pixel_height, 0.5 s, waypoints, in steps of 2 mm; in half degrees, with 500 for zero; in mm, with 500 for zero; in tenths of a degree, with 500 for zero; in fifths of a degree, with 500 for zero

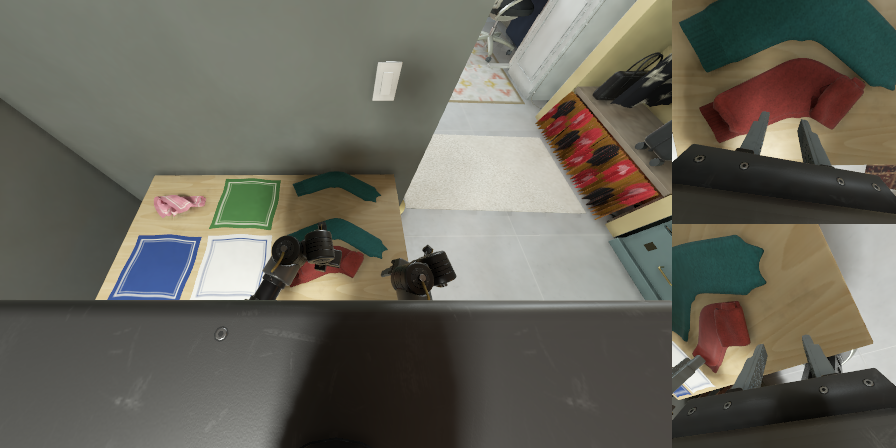R 187 749 195, -32 94 13, 87 35 -34, 50. L -37 746 249, 3 99 14, 98 0 -21, 41. Base. Head 0 62. Camera 1611, 0 88 47, 100 0 0

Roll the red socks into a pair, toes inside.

R391277431 L349260421503525509500 B500500500
